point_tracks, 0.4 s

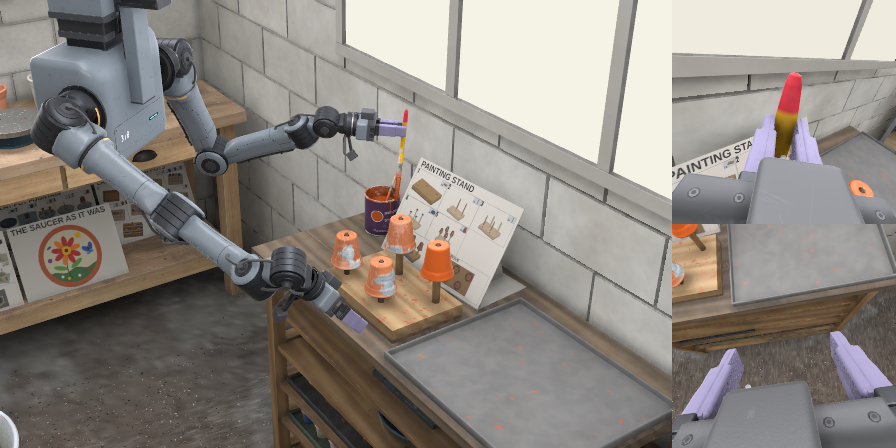R 21 189 1987, 55 50 67, 55 40 -74, 94. L 180 -258 2565, 99 10 -7, -11 48 -87, 20. Base. Camera 2300, -1 -88 -48
0: (312.6, 287.0, 1.907)
1: (330.1, 300.2, 2.030)
2: (360.1, 325.5, 1.945)
10: (357.4, 124.1, 2.573)
11: (400.9, 131.0, 2.547)
12: (401.6, 125.2, 2.582)
base: (0.000, 0.000, 0.000)

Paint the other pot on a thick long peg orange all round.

0: (312.6, 286.9, 1.907)
1: (330.2, 300.1, 2.030)
2: (360.1, 325.4, 1.946)
10: (346.7, 119.2, 2.660)
11: (389.3, 122.7, 2.650)
12: (389.1, 119.9, 2.668)
